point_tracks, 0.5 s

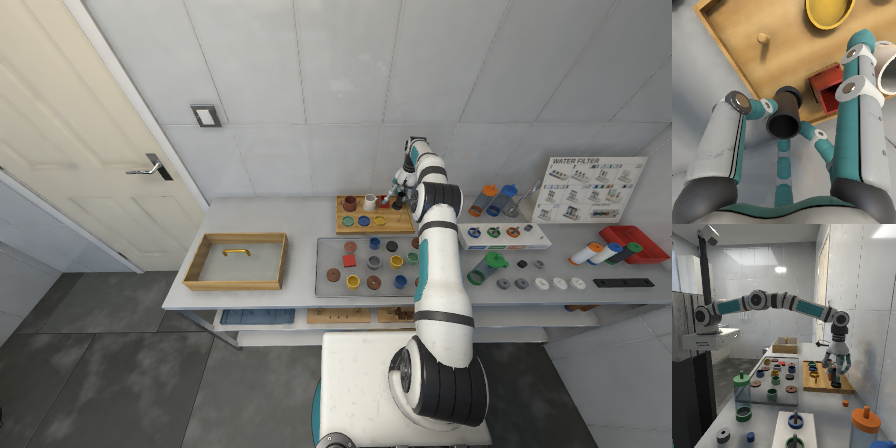R 309 -135 1051, 0 64 77, -18 -75 63, 36, tips 0 -26 146, 98 -32 141, 15 21 146, -16 21 146, -90 -29 145. Base. Camera 820, 0 -64 -77
0: (407.1, 173.5, 0.959)
1: (403.1, 198.3, 1.033)
2: (398.7, 190.3, 1.068)
3: (0.000, -0.026, 0.146)
4: (0.098, -0.032, 0.141)
5: (0.015, 0.021, 0.146)
6: (-0.016, 0.021, 0.146)
7: (-0.090, -0.029, 0.145)
base: (0.000, 0.000, 0.000)

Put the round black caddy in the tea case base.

0: (406.2, 172.5, 0.962)
1: (401.6, 196.1, 1.041)
2: (398.4, 190.2, 1.067)
3: (0.000, -0.012, 0.139)
4: (0.100, -0.033, 0.139)
5: (0.007, 0.010, 0.140)
6: (-0.008, 0.010, 0.140)
